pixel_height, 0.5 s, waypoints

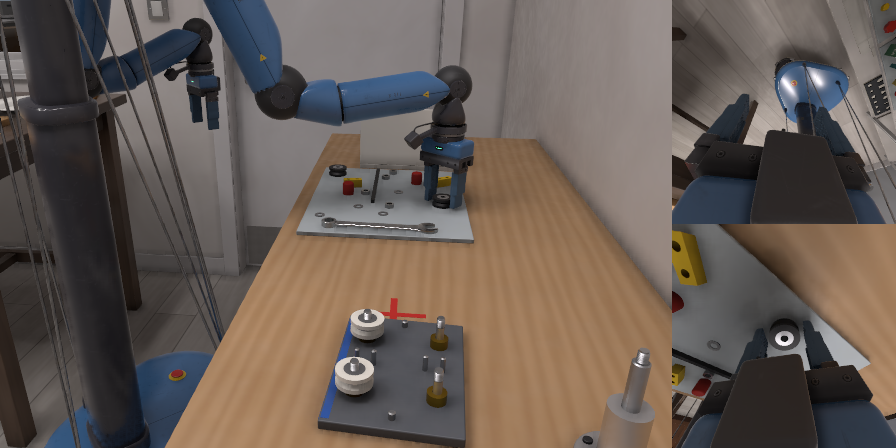R 217 401 1103, 0 100 0, 69 0 -73, 53. L -350 340 1531, 0 100 0, 58 0 -81, 94. Base. Camera 427, 0 38 92, 100 0 0

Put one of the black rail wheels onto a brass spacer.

R442197026500500500448 L204120087 B500499500
